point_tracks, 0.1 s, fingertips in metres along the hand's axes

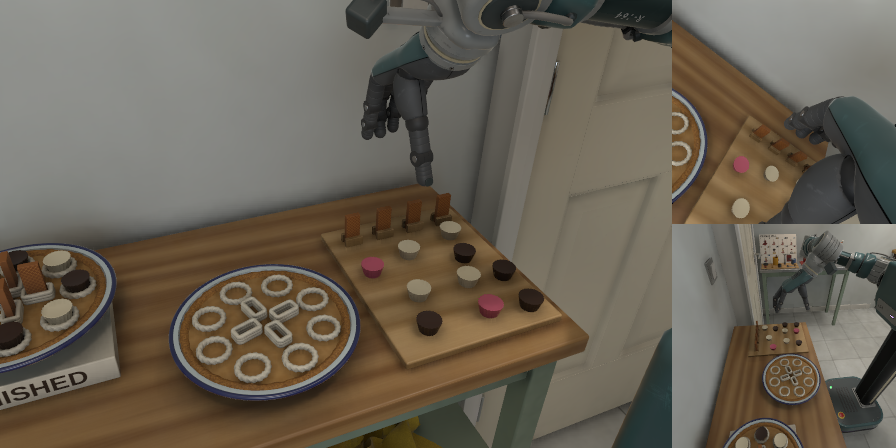R 65 -80 618, -1 83 56, -40 -51 76, 96, tips 15 -12 123, 21 106 124, 4 106 125, -13 107 122, -28 104 102. Base. Camera 528, 0 -83 -56
0: (404.1, 35.6, 0.551)
1: (423.1, 173.1, 0.574)
2: (371.4, 127.8, 0.662)
3 thumb: (0.015, -0.012, 0.123)
4 index: (0.021, 0.106, 0.124)
5 middle: (0.004, 0.106, 0.125)
6 ring: (-0.013, 0.107, 0.122)
7 little: (-0.028, 0.104, 0.102)
base: (0.000, 0.000, 0.000)

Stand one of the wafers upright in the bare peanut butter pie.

0: (396.9, 37.1, 0.550)
1: (417.0, 174.4, 0.573)
2: (366.0, 129.2, 0.661)
base: (0.009, 0.033, 0.002)
